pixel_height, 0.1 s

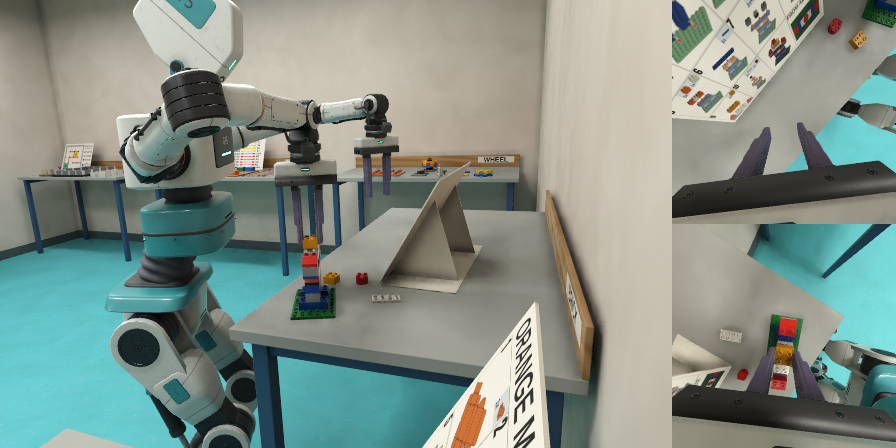R -68 249 966, 0 100 0, -100 0 0, 30. L 117 223 1385, 0 100 0, -91 0 -41, 48. Base. Camera 411, -1 22 97, 100 5 0

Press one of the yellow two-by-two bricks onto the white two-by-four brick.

R309239158500500500470 L377191188 B500500500
